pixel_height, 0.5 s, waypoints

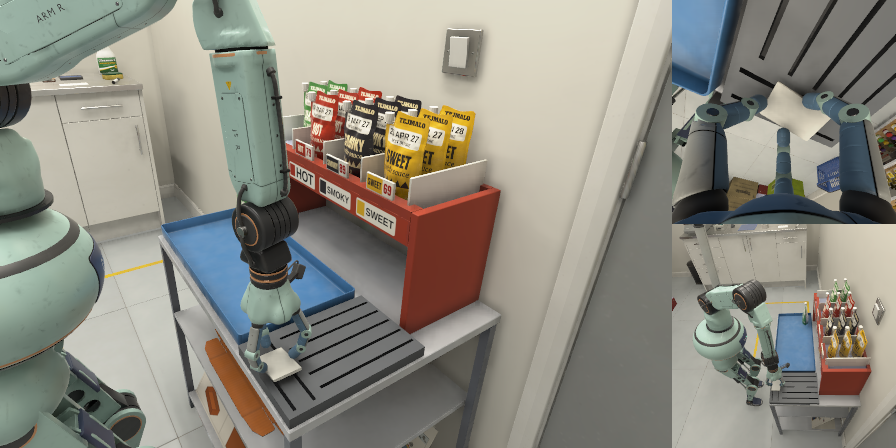R -97 523 562, 0 100 0, 56 0 -83, 48, tips 0 -30 146, 29 16 147, -29 16 147. Base. Camera 571, 1 44 90, 100 -2 0

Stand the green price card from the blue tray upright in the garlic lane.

R275347055500493500485t500500500i490498497m510498497 B500500500
